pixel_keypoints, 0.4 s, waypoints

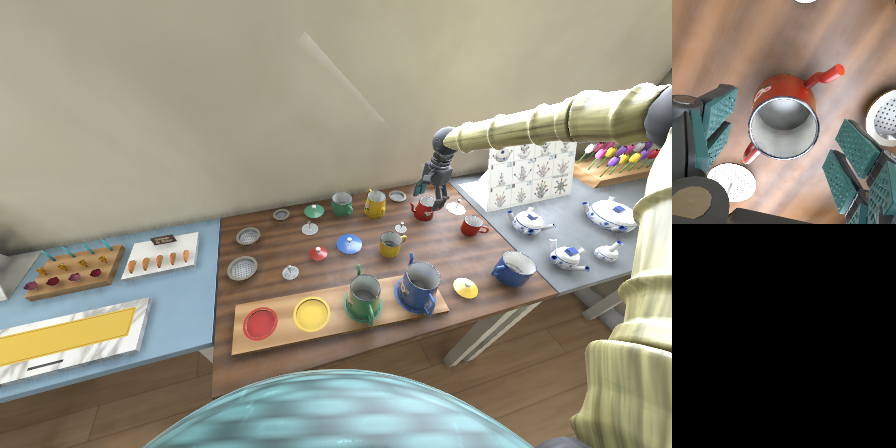R 347 -93 945, 1 70 71, -49 -62 61, 86. Base. Camera 1489, 0 -70 -71

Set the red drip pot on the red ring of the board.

R599427513600479512580455511 B500500500
